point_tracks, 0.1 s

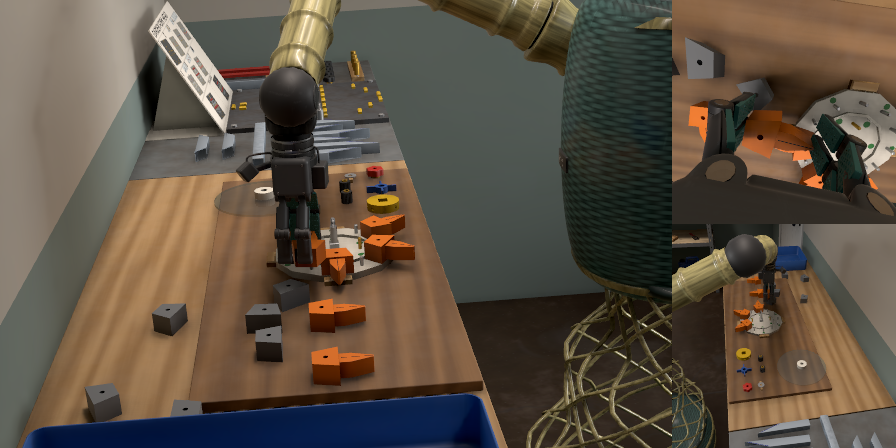R -55 31 1616, 6 94 35, 13 -35 93, 80. Camera 704, -6 -93 -36
0: (293.4, 168.6, 1.575)
1: (293.6, 255.7, 1.570)
2: (303.9, 231.6, 1.663)

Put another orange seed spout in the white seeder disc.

0: (283.0, 158.4, 1.626)
1: (295.9, 240.6, 1.628)
2: (282.0, 221.7, 1.710)
